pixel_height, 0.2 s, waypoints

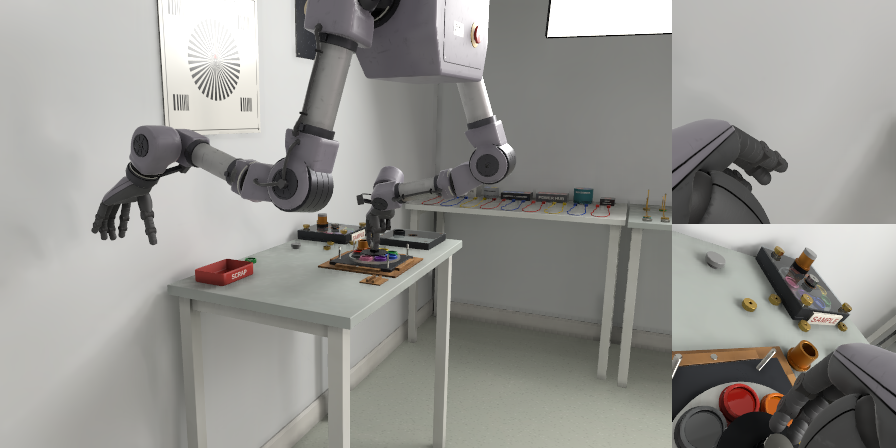R 114 370 1628, 0 100 -1, -18 1 98, 30, tips 16 24 125, 22 69 126, 5 69 126, -12 42 58, -28 39 53. L -430 244 1152, 0 100 0, 84 0 -54, 96, tips 15 12 123, 26 -105 124, 5 -106 125, -16 -106 122, -40 -102 103. Base. Camera 434, 0 19 98, 100 0 0

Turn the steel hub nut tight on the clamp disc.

R374242065501395501501t499501500i500500500m500501500r500498508l500498505 L134235190500500500500 B500499500
